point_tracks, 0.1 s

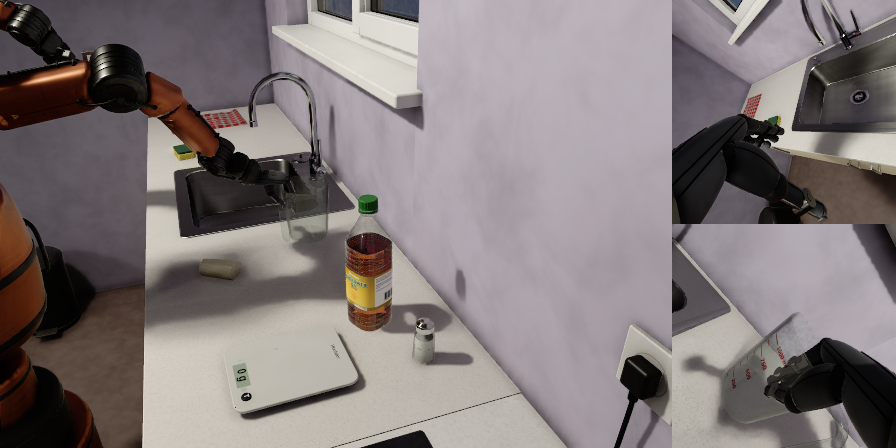R -127 -54 1332, 29 81 51, 92 -39 9, 0, tips 15 32 104, 18 42 106, 5 40 104, -11 42 102. L -628 -322 1347, 4 89 46, -37 44 -82, 81, tips 13 10 103, 18 -89 104, 3 -89 105, -11 -90 102. Camera 681, -4 -89 -46
0: (267.8, 160.3, 1.271)
1: (281.1, 203.1, 1.331)
2: (288.4, 200.0, 1.333)
3: (0.015, 0.032, 0.104)
4: (0.018, 0.042, 0.106)
5: (0.005, 0.040, 0.104)
6: (-0.011, 0.042, 0.102)
10: (77.0, 48.6, 1.291)
11: (74.3, 102.3, 1.306)
12: (103.8, 92.6, 1.388)
13: (0.013, 0.010, 0.103)
14: (0.018, -0.089, 0.104)
15: (0.003, -0.089, 0.105)
16: (-0.011, -0.090, 0.102)

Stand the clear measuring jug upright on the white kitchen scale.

0: (265.5, 149.7, 1.240)
1: (279.6, 194.5, 1.297)
2: (287.2, 191.8, 1.297)
3: (0.016, 0.063, 0.086)
4: (0.015, 0.021, 0.094)
5: (0.004, 0.034, 0.100)
6: (-0.010, 0.038, 0.100)
10: (76.7, 48.5, 1.291)
11: (74.0, 102.3, 1.306)
12: (103.5, 92.6, 1.388)
